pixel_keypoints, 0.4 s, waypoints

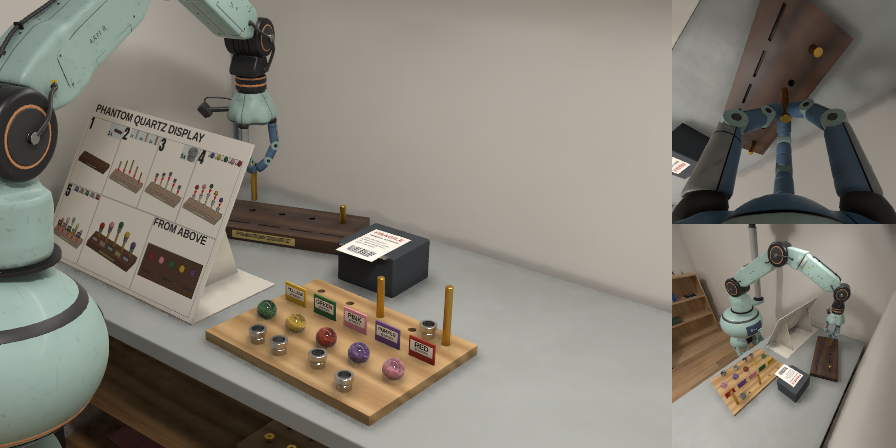R -162 -116 1733, -1 93 37, 33 -35 88, 6, tips 0 -10 146, 11 6 146, -10 6 146. Base. Camera 683, 1 -92 -38

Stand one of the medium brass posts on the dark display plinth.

R413333510413422512418418508t500509495i487493493m512493493 B500500500
